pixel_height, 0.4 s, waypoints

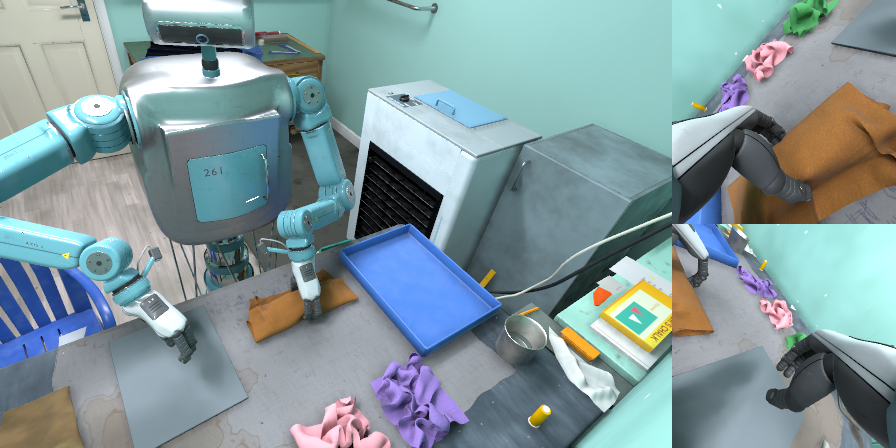R -251 701 429, 7 100 -5, 84 -9 -54, 30, tips 15 24 124, 21 69 125, 4 69 125. L -14 788 620, -7 99 12, -52 -14 84, 67, tips 15 2 124, 21 -79 126, 4 -80 126. Base. Camera 814, 6 64 77, 100 -9 0

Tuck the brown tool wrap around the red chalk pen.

R178346113t500500500i500500500m500500500 L301304025500500500484t501485501i500507499m500504499 B500500500
